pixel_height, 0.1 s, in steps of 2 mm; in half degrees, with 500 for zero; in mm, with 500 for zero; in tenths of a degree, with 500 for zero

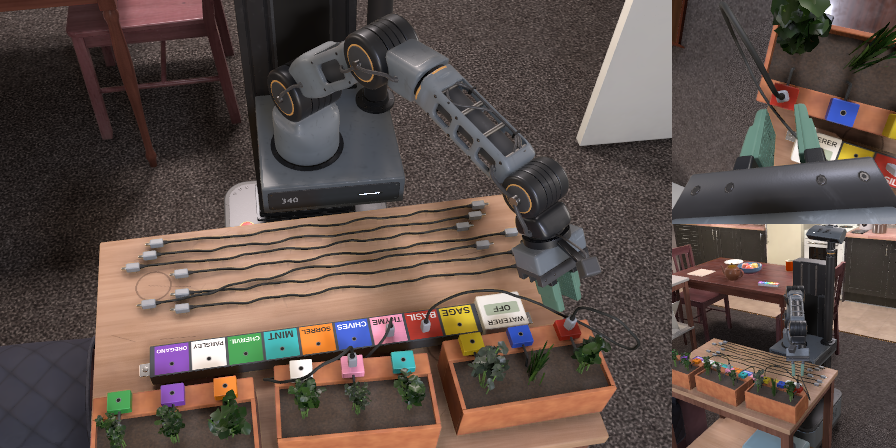R 346 977 621, 32 84 -43, -83 3 -56, 24. Base. Camera 1886, 0 79 61, 100 0 0

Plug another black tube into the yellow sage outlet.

R557278468512510496500 B500500500
